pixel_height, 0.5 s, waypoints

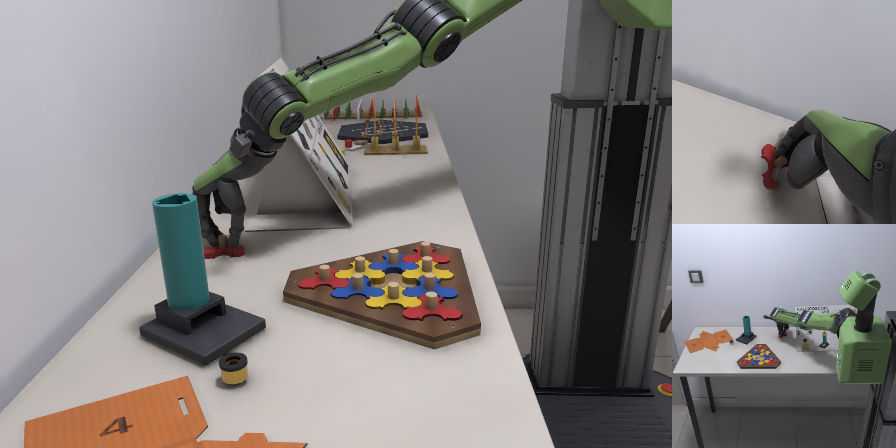R -181 318 824, 2 100 -1, -88 2 47, 16, tips 15 32 124, 24 62 126, 6 63 125, -10 40 66. Base. Camera 344, -1 35 94, 100 4 0

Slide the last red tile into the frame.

R224236026500500500487t500507500i500491500m500493500r500500500 B500500501
